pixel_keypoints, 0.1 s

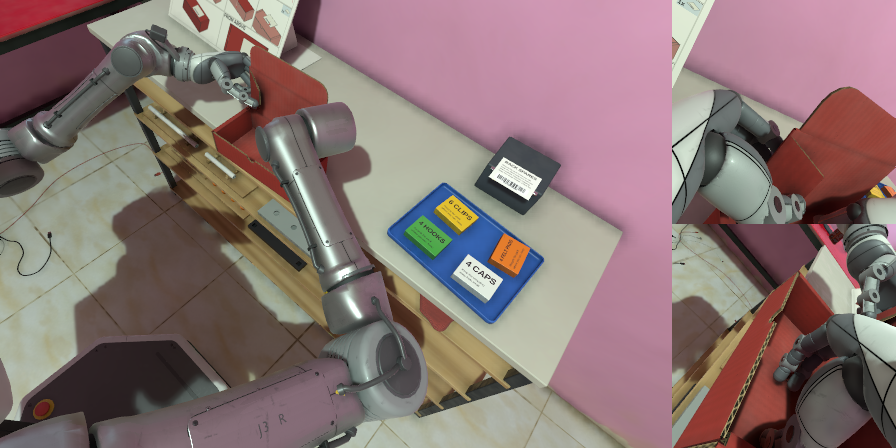R -102 -124 770, 3 35 94, -76 -60 24, 47, tips 14 20 134, 26 82 135, 7 83 135, -11 43 72. L -153 -260 747, 71 71 -1, -63 62 -46, 17, tips 15 -29 134, 25 -62 135, 7 -61 135, -11 -43 71. Base. Camera 1372, 9 -53 -84

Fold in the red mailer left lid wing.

R442367512461427511440402508t500503500i500500500m500499500r500500500 L383246502421312507428305496t501482495i499509496m499509495r500500497 B500500500
